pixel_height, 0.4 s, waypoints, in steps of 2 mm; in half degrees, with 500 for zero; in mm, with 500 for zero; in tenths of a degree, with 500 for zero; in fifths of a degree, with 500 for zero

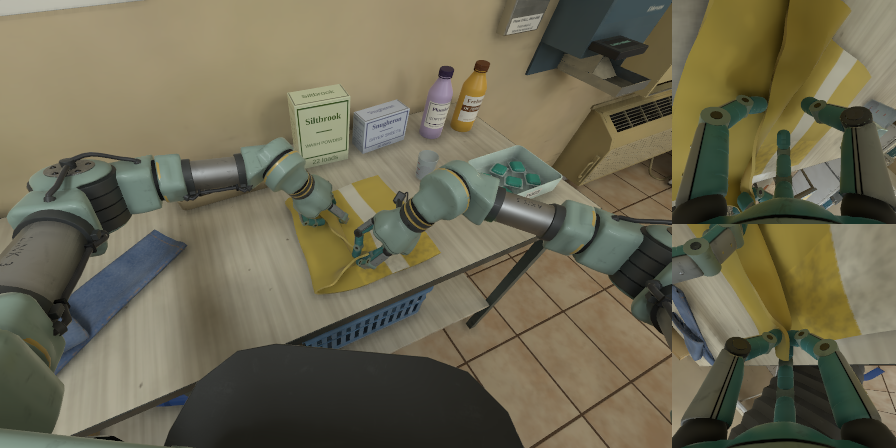R 53 533 353, -54 84 3, 63 42 -65, 0, tips 0 -9 147, 6 5 147, -4 5 147. L -12 552 491, 38 88 29, 4 -33 94, 46, tips 0 31 147, 27 -15 147, -26 -16 147. Base. Head 5 50. Camera 1451, 0 77 64, 100 0 0

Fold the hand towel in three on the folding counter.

R360256459500500500545t500532477i465478465m535477464 L333212450501500500499t500500500i500500500m500500500 B500500500
